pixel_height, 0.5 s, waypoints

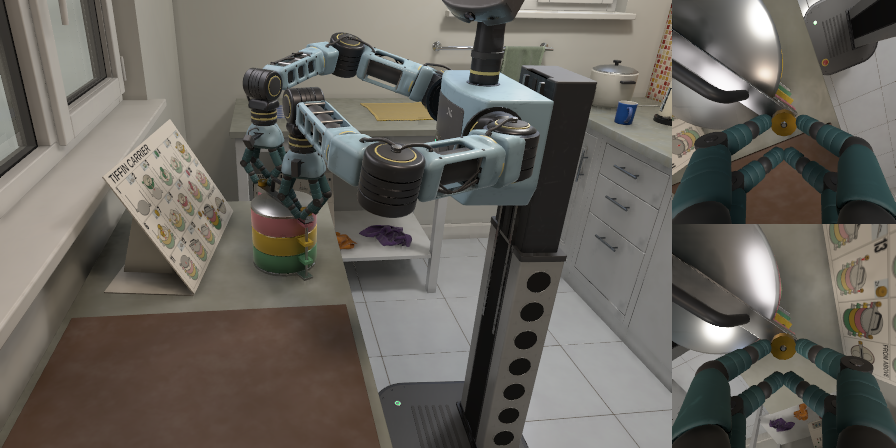R -157 462 1193, 0 100 0, -95 0 32, 21, tips 18 -19 130, 19 18 130, -19 6 127, -19 -7 127. L -56 462 1004, 0 100 0, 95 0 -32, 22, tips 19 19 130, 19 -19 131, -19 -7 128, -19 7 128. Base. Camera 636, 1 44 90, 100 -2 0

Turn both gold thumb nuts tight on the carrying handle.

R257177174500357500504t500499500i500501500m500502500r500499500 L312209175500357500504t500500500i500497500m500497500r500503500 B500500500
